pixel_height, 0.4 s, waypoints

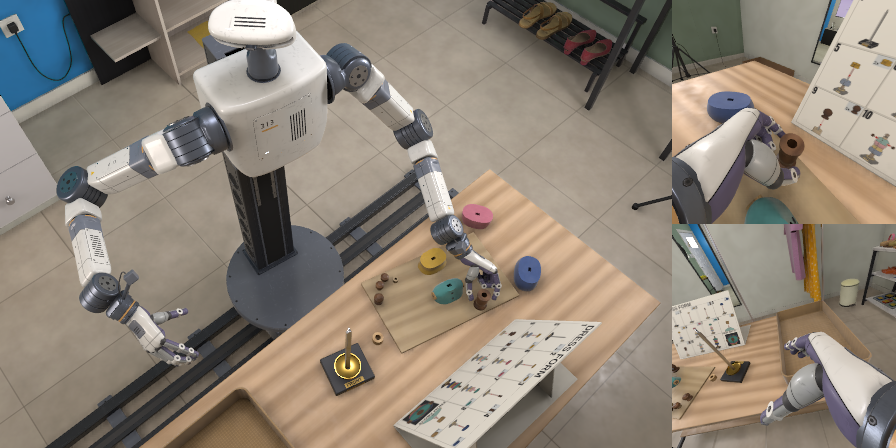R -354 1387 582, 73 64 24, 31 0 -95, 96, tips 15 -12 123, 21 106 124, 4 106 125, -13 107 122, -28 104 102. L 421 1622 794, 2 71 -70, -100 0 -3, 33, tips 15 -14 124, 15 -80 126, 6 -43 74, -10 -40 66, -22 -39 60. Base. Camera 1673, 0 84 54, 100 0 0

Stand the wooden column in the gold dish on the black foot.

R187332286t500500500 L482297044500500500501t500501500i500499500m500500500r500500500l500500500 B500500500
